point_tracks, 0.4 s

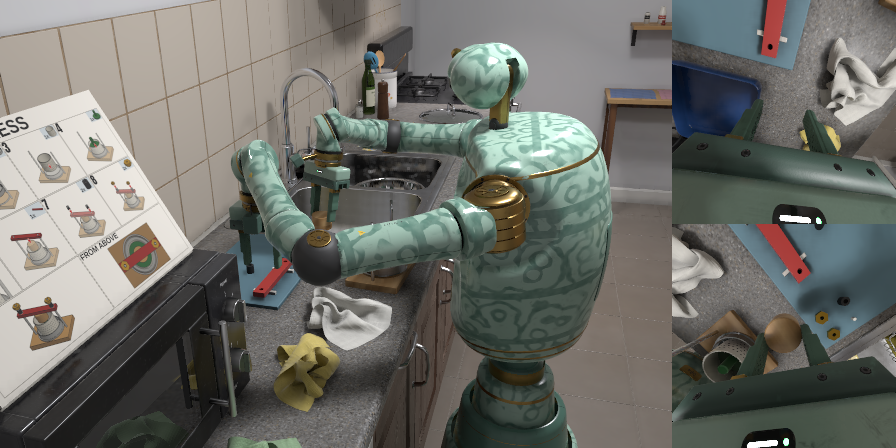R -31 -24 1561, -10 96 27, -71 -26 65, 46. L -151 74 1338, 3 92 39, 95 9 -29, 57. Base. Camera 726, -4 -92 -39
0: (326.6, 163.9, 1.528)
1: (331.6, 216.3, 1.540)
2: (312.5, 209.5, 1.583)
10: (257.4, 204.7, 1.291)
11: (279.0, 261.0, 1.327)
12: (244.7, 257.0, 1.349)
base: (0.000, 0.000, 0.000)

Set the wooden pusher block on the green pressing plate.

0: (360.5, 164.4, 1.499)
1: (363.8, 217.3, 1.514)
2: (347.1, 211.4, 1.551)
